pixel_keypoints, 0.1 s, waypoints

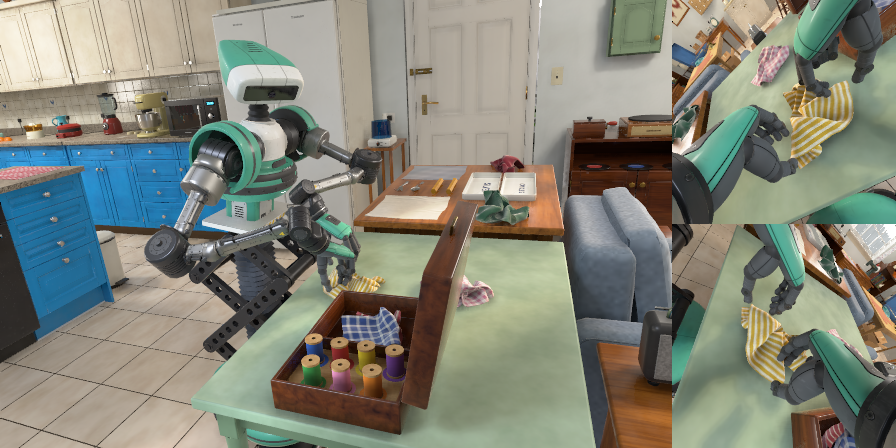R 0 150 1193, 9 94 32, 72 -28 64, 32, tips 15 23 124, 24 70 125, 6 70 125, -10 40 66, -21 39 60. L 10 106 1321, 8 94 32, -91 -6 40, 38, tips 15 -20 124, 21 -73 125, 4 -74 125, -13 -74 121, -27 -76 109. Base. Camera 564, -9 -94 -32

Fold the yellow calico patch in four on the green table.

R495524502493594504505585500t500500500i500500500m500500500r500501500l500500500 L500498502495556501511559503t500500500i501500500m500500500r500500500l500499500 B500500500
